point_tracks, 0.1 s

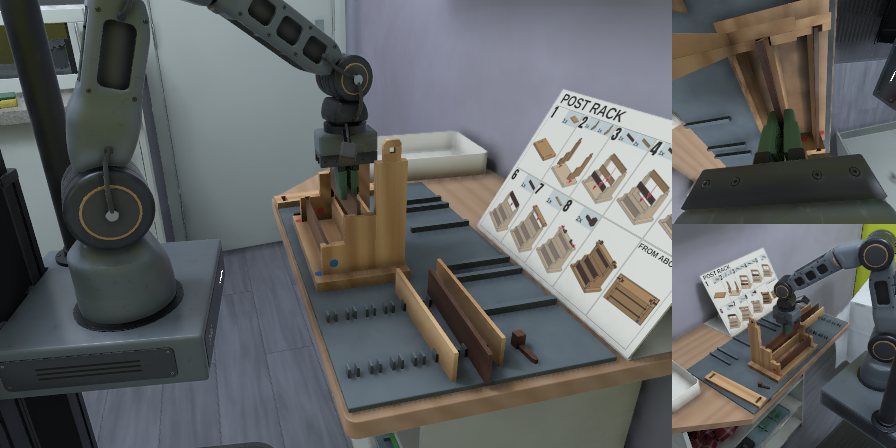R 18 -59 896, 3 92 40, -98 11 -18, 5. Base. Camera 457, -2 -91 -42
0: (343.8, 118.7, 0.848)
1: (352.7, 187.8, 0.899)
2: (338.4, 189.3, 0.894)
base: (0.000, 0.000, 0.000)

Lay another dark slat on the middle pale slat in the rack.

0: (344.1, 129.6, 0.856)
1: (351.4, 197.8, 0.906)
2: (340.0, 199.0, 0.902)
